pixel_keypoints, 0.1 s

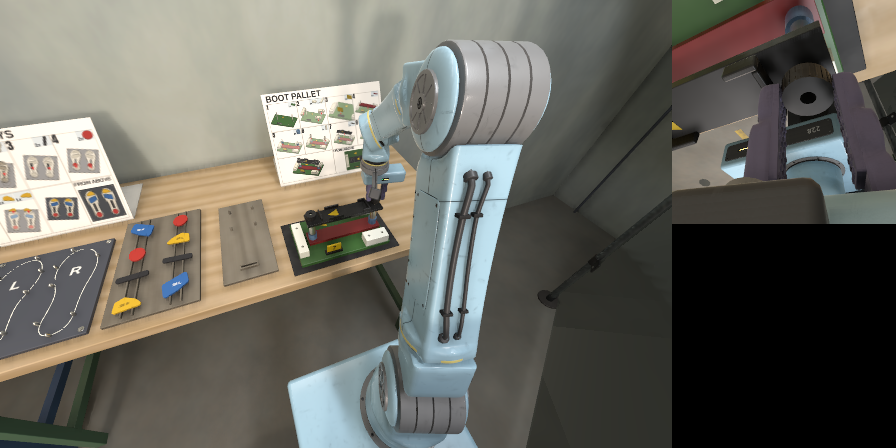R 95 -77 705, 0 68 73, 99 -10 9, 26. Camera 1447, 0 -69 -73

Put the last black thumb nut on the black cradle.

R538399509530454514537457502
